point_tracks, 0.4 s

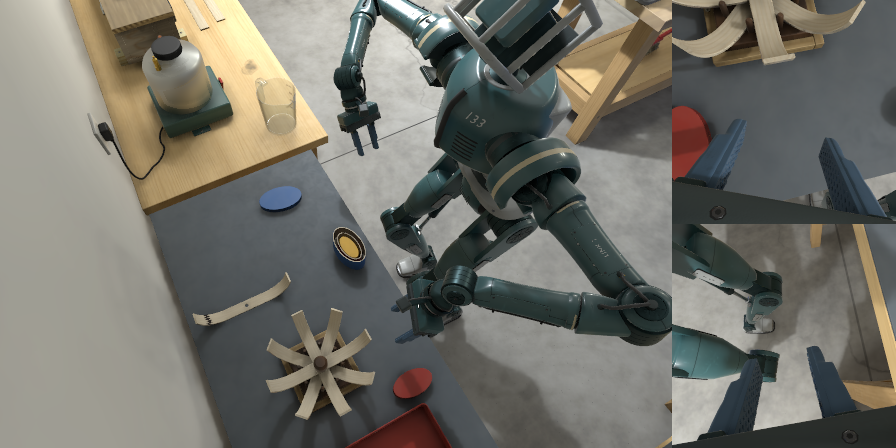R 93 -221 1310, 30 84 46, -85 45 -26, 40. L 143 225 1015, -45 51 73, -5 -83 55, 64. Base. Camera 1093, -1 -51 -86
0: (355.6, 107.9, 1.254)
1: (375.5, 143.0, 1.318)
2: (358.3, 151.3, 1.302)
10: (430.7, 302.3, 0.927)
11: (396.0, 305.2, 1.038)
12: (400.9, 340.8, 0.992)
base: (0.000, 0.000, 0.000)

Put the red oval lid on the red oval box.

10: (443.1, 331.5, 0.915)
11: (402.3, 336.4, 1.017)
12: (415.8, 372.9, 0.973)
